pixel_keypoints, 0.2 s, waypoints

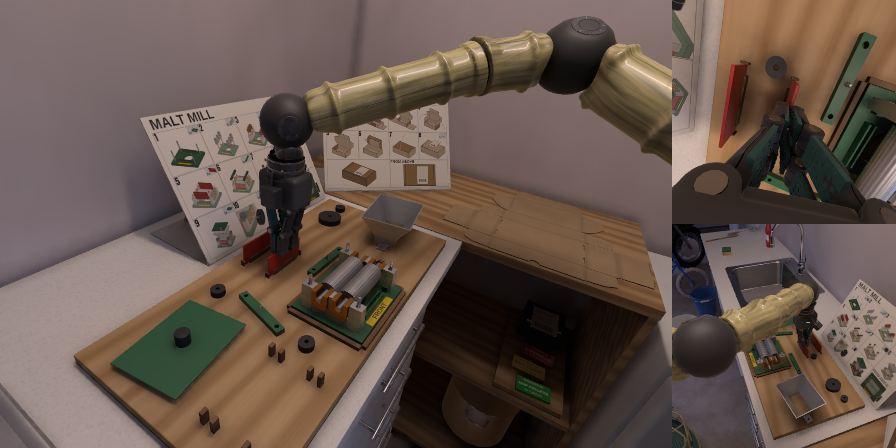R -99 36 684, -9 87 49, 85 33 -42, 3. Base. Camera 1363, 9 -86 -50

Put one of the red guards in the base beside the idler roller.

R449429486444514486452519489 B500500500
